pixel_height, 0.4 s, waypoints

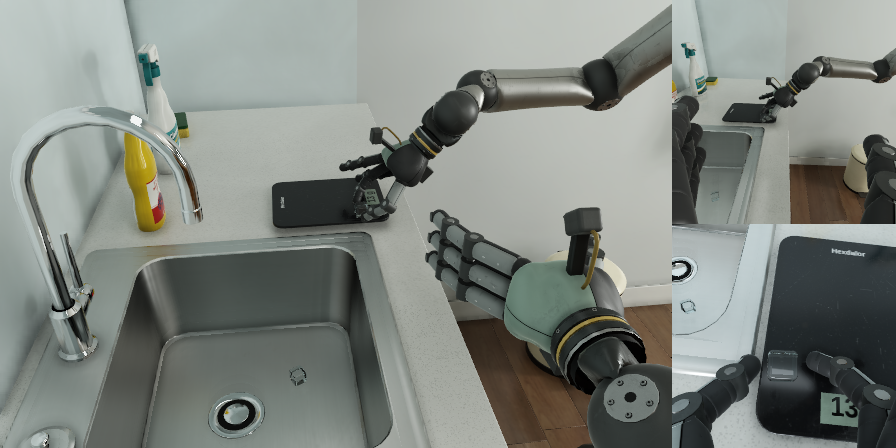R 44 556 920, -68 73 -11, -26 -10 96, 36, tips 0 -28 145, 23 101 131, 0 26 146, -23 101 131. L 170 323 466, -11 7 99, 99 4 11, 126, tips 0 76 145, 23 -74 147, 0 -74 147, -23 -74 147. Camera 596, -1 54 84, 100 1 0

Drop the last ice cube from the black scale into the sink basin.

R363204040500499500494t500504500i500502499m500498500r500502499 L512239273
